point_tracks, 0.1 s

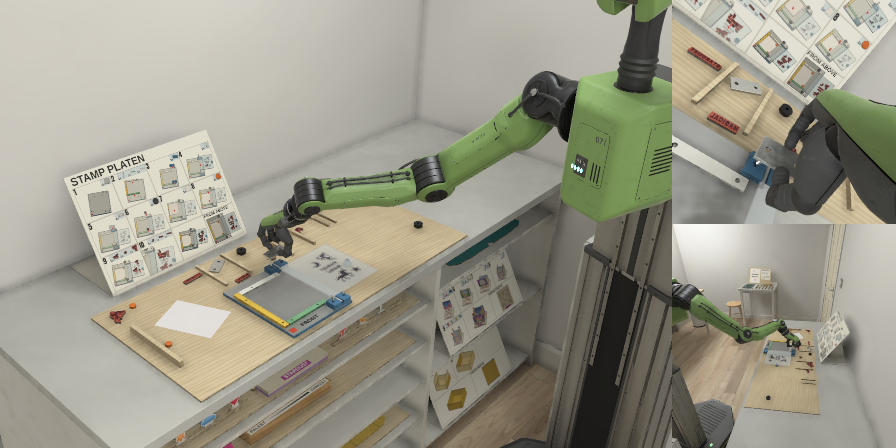R -148 72 1924, -1 86 51, -73 -36 59, 13, tips 18 27 107, 18 65 108, 6 46 63, -10 43 56. Base. Camera 1067, 2 -87 -49
0: (273.4, 209.9, 1.862)
1: (279.5, 254.7, 1.914)
2: (270.3, 249.5, 1.934)
3: (0.018, 0.027, 0.107)
4: (0.018, 0.065, 0.108)
5: (0.006, 0.046, 0.063)
6: (-0.010, 0.043, 0.056)
base: (0.000, 0.000, 0.000)

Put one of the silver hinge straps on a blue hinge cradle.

0: (273.5, 212.5, 1.865)
1: (277.6, 255.9, 1.922)
2: (272.1, 252.8, 1.933)
3: (0.017, 0.038, 0.102)
4: (0.020, 0.053, 0.102)
5: (0.006, 0.045, 0.063)
